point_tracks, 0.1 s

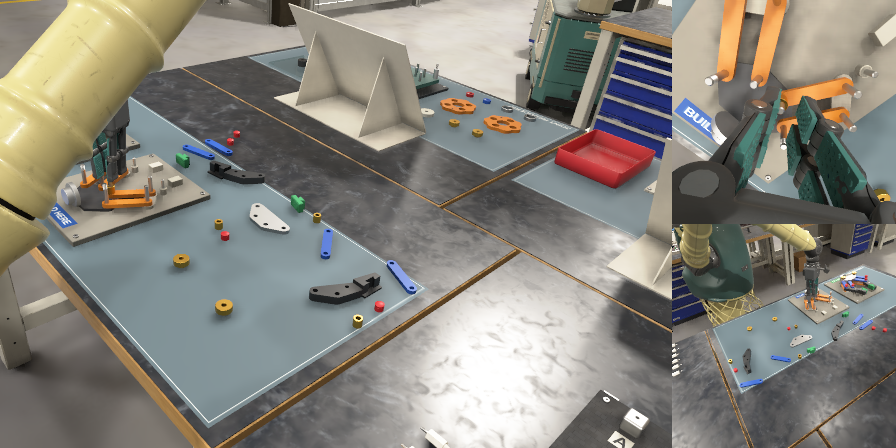R -436 -110 1143, -9 84 54, 96 22 -18, 18. Base. Camera 648, 9 -84 -54
0: (100.9, 107.0, 1.078)
1: (99.6, 163.7, 1.146)
2: (117.2, 167.8, 1.139)
base: (0.000, 0.000, 0.000)

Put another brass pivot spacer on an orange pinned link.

0: (111.9, 98.9, 1.064)
1: (104.8, 156.1, 1.133)
2: (132.9, 161.7, 1.124)
